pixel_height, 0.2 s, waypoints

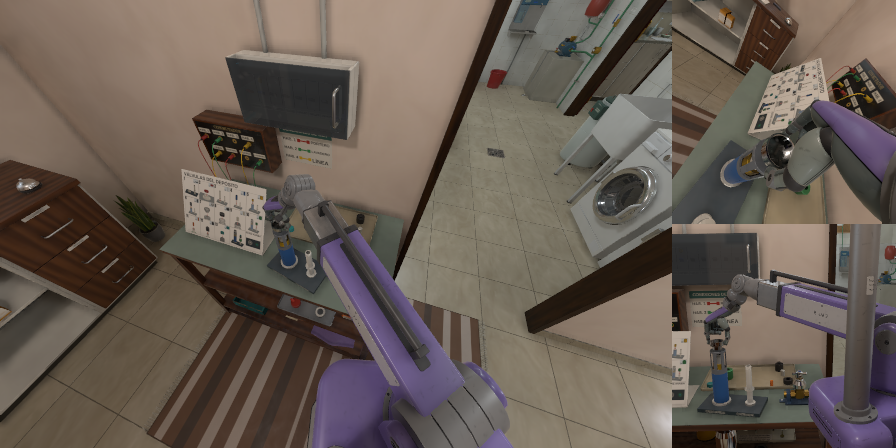R -200 600 521, 0 100 0, -86 0 51, 29, tips 15 12 122, 15 76 123, 6 36 87, -9 31 79, -18 32 70. Base. Head 4 49. Camera 863, 0 76 66, 100 0 0

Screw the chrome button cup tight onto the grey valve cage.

R277223264500500500483t500506500i500496500m500498496r500499496l501499497 B500500500
